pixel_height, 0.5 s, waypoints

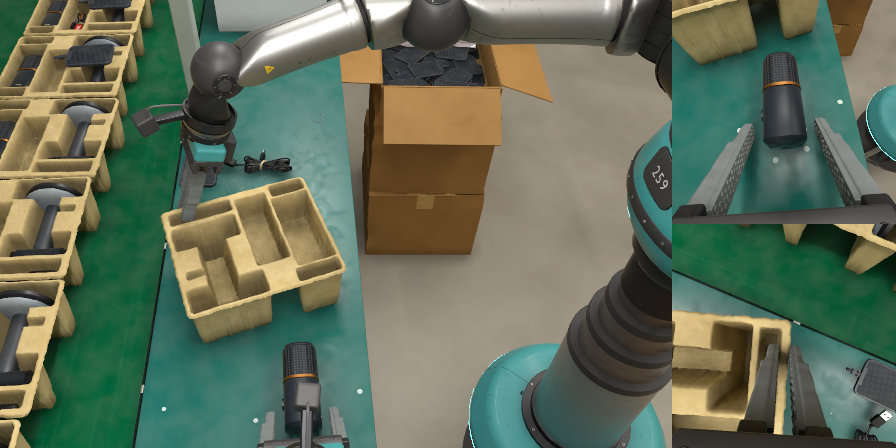R -213 671 610, -32 94 -13, -36 1 93, 10. L -39 725 318, -7 71 70, 100 1 9, 64. Camera 759, 0 76 65, 100 0 0

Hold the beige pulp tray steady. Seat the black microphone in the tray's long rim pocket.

R186208088501500500497 L301419035500500500449
